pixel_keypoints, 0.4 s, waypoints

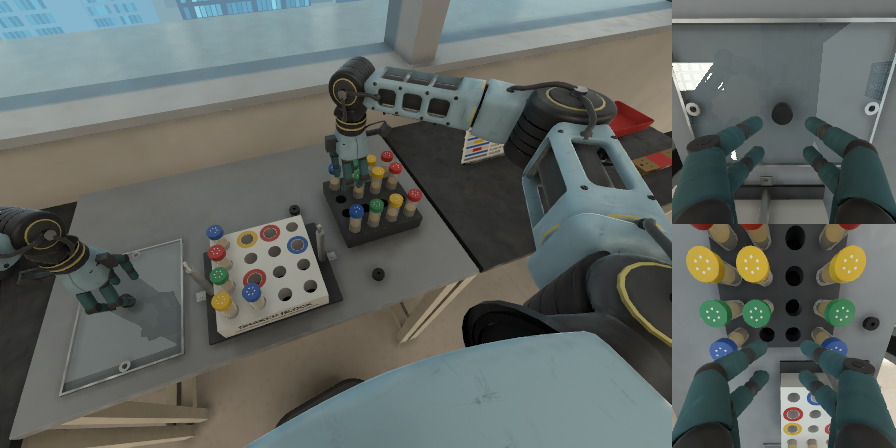R 29 -111 640, 0 60 80, 34 76 -56, 33, tips 19 -25 131, 19 25 131, -19 24 131, -19 -25 131. L -454 140 567, 0 59 81, -32 -77 56, 43, tips 19 29 131, 19 -30 131, -19 -30 131, -19 30 131. Base. Camera 609, 0 -59 -81

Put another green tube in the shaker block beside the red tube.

R527353562518404556527426553t499500500i500500500m500500500r500500500 L243557500288576503285620496t500500500i500500500m500500500r500500500 B500500500
